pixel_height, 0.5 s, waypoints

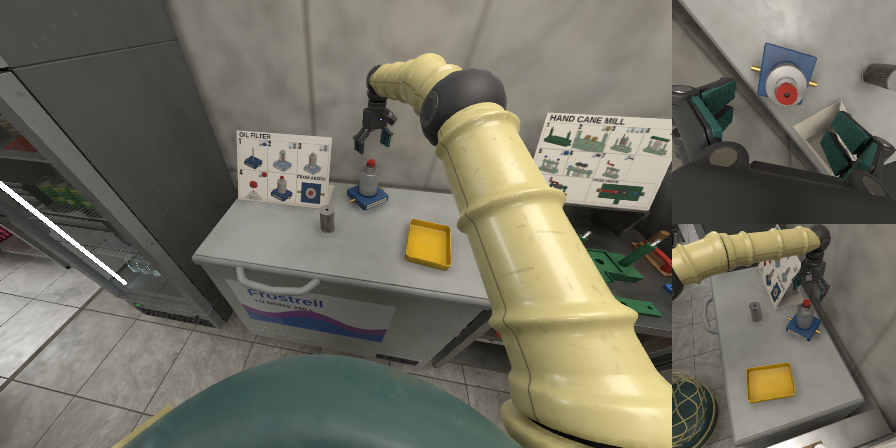R 143 412 844, 0 100 -1, -87 0 -49, 112. Camera 658, 0 70 71, 100 0 0

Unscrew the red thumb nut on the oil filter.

R371156212501500499460
